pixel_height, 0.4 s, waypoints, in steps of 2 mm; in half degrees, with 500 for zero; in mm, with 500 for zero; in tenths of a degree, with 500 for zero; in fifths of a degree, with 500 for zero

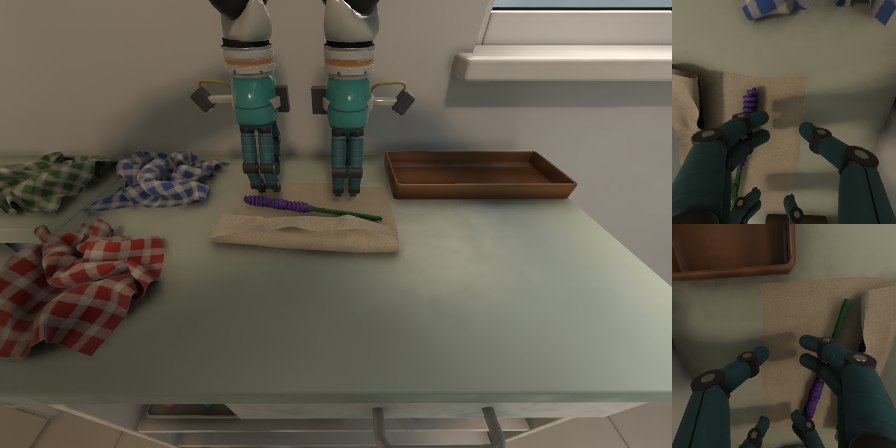R 15 216 349, 0 100 1, -1 1 -100, 33, tips 0 -25 146, 12 25 147, -12 25 147. L -106 217 361, 0 100 -1, 1 1 100, 32, tips 0 25 145, 12 -25 147, -12 -23 147. Base. Head 0 42. Camera 1049, 0 67 74, 100 0 0

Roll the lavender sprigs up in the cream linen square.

R345184411502500500499t500500500i500499500m500499500 L271182410501500500500t500500500i500500500m500500500
